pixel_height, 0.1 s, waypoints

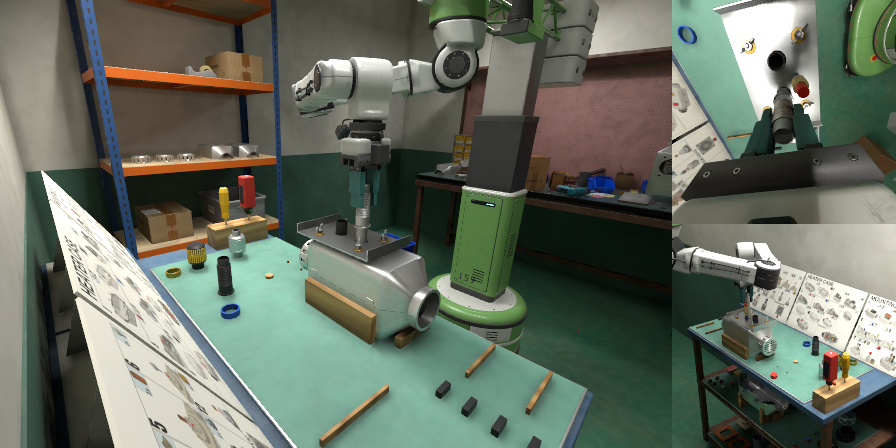R 60 151 640, 0 100 0, 74 0 68, 28. Base. Camera 407, 1 30 95, 100 -2 0

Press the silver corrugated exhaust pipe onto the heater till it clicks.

R363202250499500500472 B500501500
